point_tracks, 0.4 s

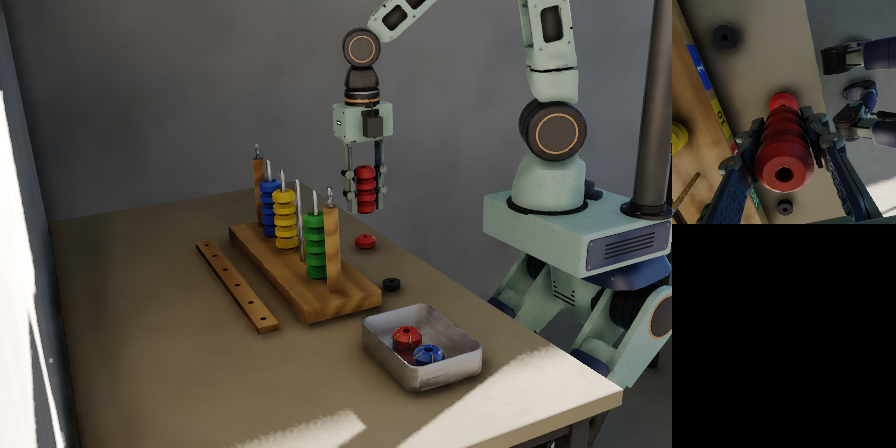R 55 -47 1263, 4 94 34, 91 -17 38, 40. Base. Camera 484, -5 -94 -34
0: (362.2, 136.1, 1.222)
1: (349.6, 200.8, 1.251)
2: (377.7, 195.8, 1.274)
base: (0.000, 0.000, 0.000)

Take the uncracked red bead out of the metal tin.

0: (362.3, 157.5, 1.235)
1: (351.3, 220.7, 1.265)
2: (376.4, 215.9, 1.286)
